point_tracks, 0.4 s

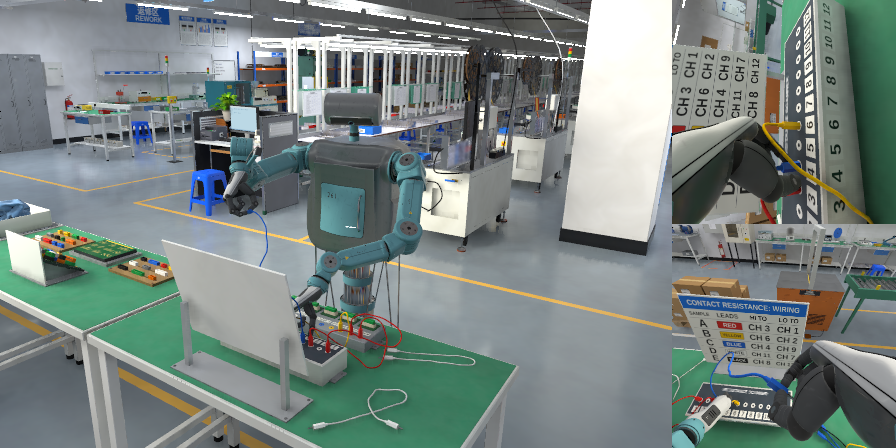R -260 -27 1599, 53 85 0, -74 46 -49, 1, tips 18 35 106, 19 56 108, 7 45 62. L -93 321 1539, 17 95 -28, 94 -7 32, 11, tips 15 -29 124, 16 -66 125, 6 -44 73. Base. Camera 832, 1 -96 -28
0: (226.9, 180.1, 1.599)
1: (251.0, 212.4, 1.604)
2: (245.4, 215.5, 1.594)
3: (0.018, 0.035, 0.106)
4: (0.019, 0.056, 0.108)
5: (0.007, 0.045, 0.062)
10: (296.6, 293.3, 1.573)
11: (307.9, 333.5, 1.544)
12: (297.6, 335.0, 1.534)
13: (0.015, -0.029, 0.124)
14: (0.016, -0.066, 0.125)
15: (0.006, -0.044, 0.073)
base: (0.000, 0.000, 0.000)

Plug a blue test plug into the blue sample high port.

0: (226.9, 180.1, 1.599)
1: (251.0, 212.4, 1.604)
2: (245.5, 215.5, 1.594)
3: (0.018, 0.051, 0.097)
4: (0.023, 0.038, 0.093)
10: (296.6, 292.2, 1.573)
11: (308.6, 332.2, 1.545)
12: (297.0, 333.9, 1.534)
13: (0.015, -0.025, 0.124)
14: (0.015, -0.067, 0.125)
15: (0.006, -0.044, 0.075)
